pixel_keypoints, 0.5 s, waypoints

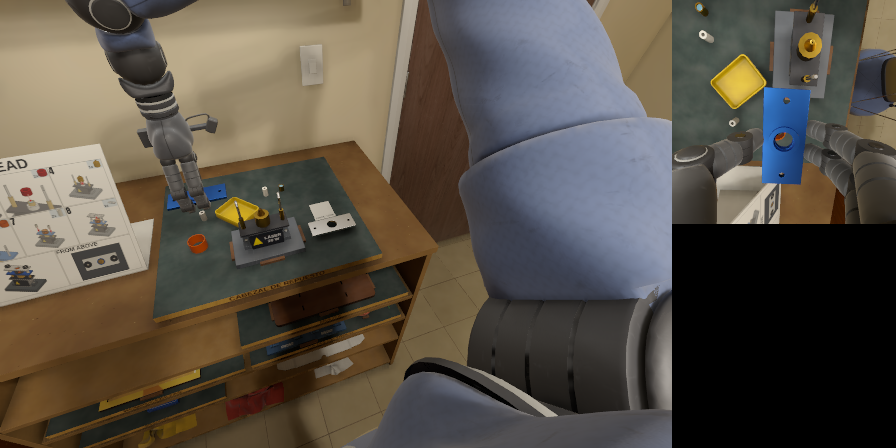R -301 -66 632, 1 72 70, 33 66 -68, 45, tips 0 -34 176, 15 33 178, -15 33 178. Base. Camera 587, 0 -71 -70

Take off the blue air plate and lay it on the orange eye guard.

R335443616355493592355514613t500512497i500491498m500490498 B500500500
